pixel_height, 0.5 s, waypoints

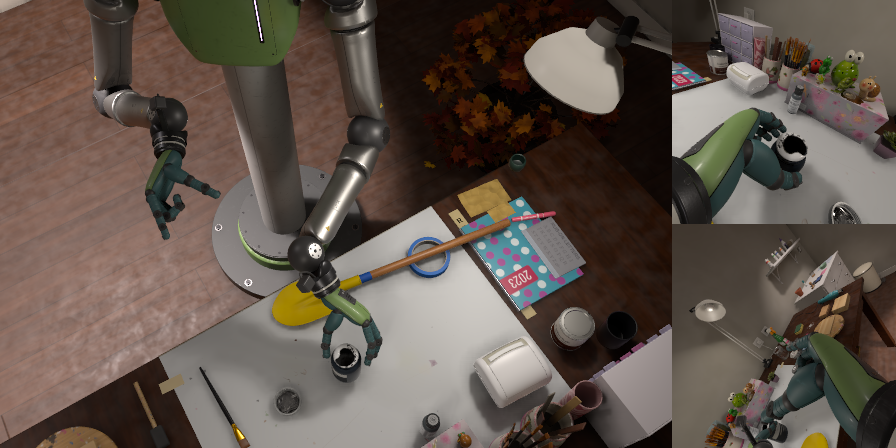R -299 1058 575, 69 11 -71, -72 4 -70, 72, tips 15 -12 123, 15 105 124, 6 44 75, -10 40 66, -21 39 60. L -13 1301 378, -11 66 -75, -99 1 15, 68, tips 15 -5 125, 21 -89 126, 4 -88 126, -13 -88 121, -28 -91 109. Camera 1387, -2 89 46, 100 3 0

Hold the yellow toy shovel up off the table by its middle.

R188213329500500500499t500500500i500500500m500499500r500500500l500500500 L356313111498510496499t500500500i500499500m500499500r500500500l500500500
